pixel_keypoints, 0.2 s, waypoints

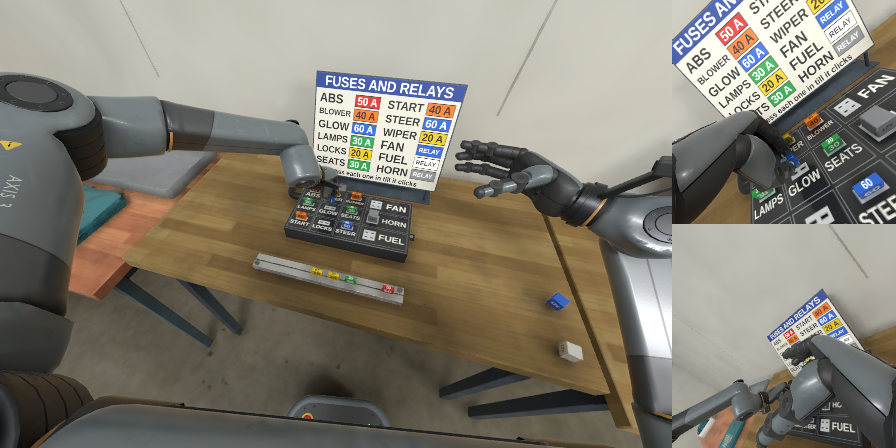R 227 -90 396, -98 -5 18, 16 -72 68, 96, tips 17 -13 122, 29 106 123, 6 107 125, -18 107 121. L -20 -78 714, 5 60 80, -27 78 -57, 2, tips 17 -36 122, 24 -55 124, 6 -54 124, -13 -42 57. Base. Camera 582, 0 -65 -76

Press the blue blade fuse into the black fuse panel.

R719418500 L489413502491462505493457498t506464480i498520490m500519489r500501501 B500500500
